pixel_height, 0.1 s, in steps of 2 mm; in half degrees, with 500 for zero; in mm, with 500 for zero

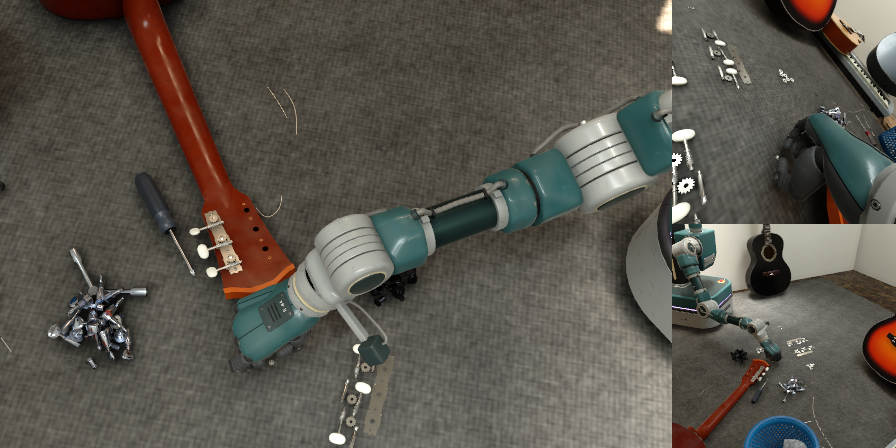R -5 993 325, 0 100 1, -91 0 -41, 4, tips 17 33 107, 18 61 108, 7 44 68, -10 41 61, -22 40 55. Camera 1004, 7 88 46, 100 -8 0

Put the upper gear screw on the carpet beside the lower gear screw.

R268356009500500500501t500500500i500500500m499500506r500499502l500500502
